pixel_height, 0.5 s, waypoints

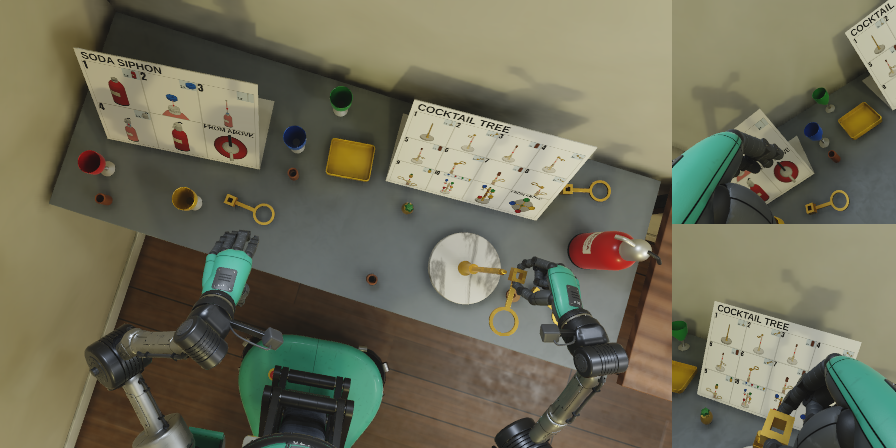R 371 1032 -42, -44 89 13, 28 0 96, 11, tips 15 29 124, 15 64 125, 6 45 62, -10 42 56, -22 41 51. L -159 973 -28, 0 100 0, -18 0 -98, 96, tips 15 12 123, 21 -106 124, 4 -106 125, -13 -107 122, -28 -104 102. Base. Camera 1414, 1 100 6, 100 -1 0

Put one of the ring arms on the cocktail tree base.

R483269191500499501489t501516495i503484495m500500500r500500500l500500500 L245269441
